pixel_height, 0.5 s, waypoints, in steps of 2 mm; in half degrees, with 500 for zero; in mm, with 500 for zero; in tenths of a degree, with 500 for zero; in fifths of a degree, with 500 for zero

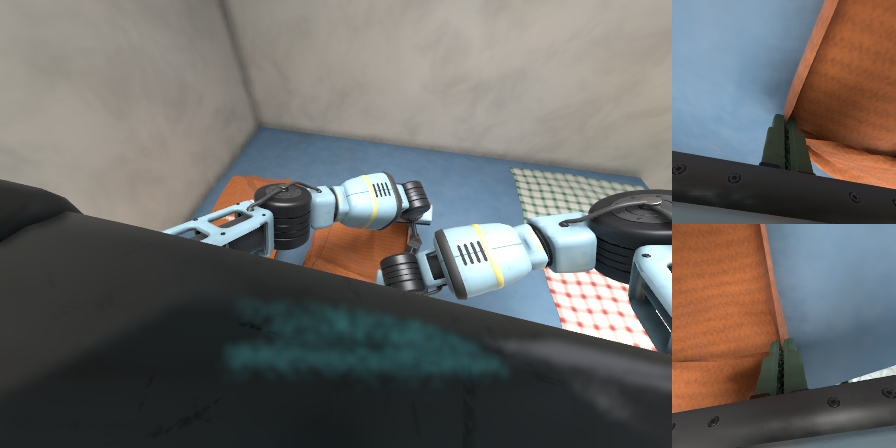R 173 591 205, 25 95 20, 95 -20 -24, 3. L 239 590 425, 28 90 32, -95 21 24, 2. Base. Head 14 54. Camera 1431, 0 81 58, 100 0 0

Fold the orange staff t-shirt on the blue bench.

R405288425500501501536 L413221425499500502537 B500500500 E500499
